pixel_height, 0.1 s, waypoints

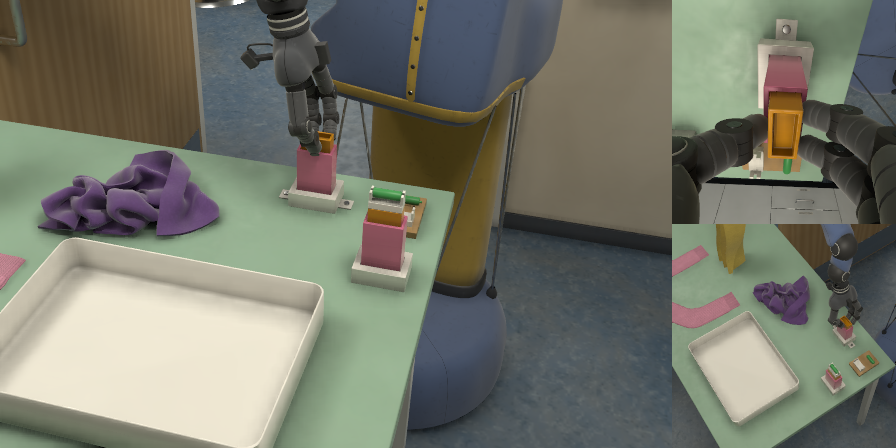R -15 679 1150, 22 97 -4, 24 -1 97, 20, tips 0 -22 176, 15 21 178, -15 21 178. Camera 803, 1 60 80, 100 -2 0

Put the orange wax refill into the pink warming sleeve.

R316134124500501501507t500497500i500504500m500504500
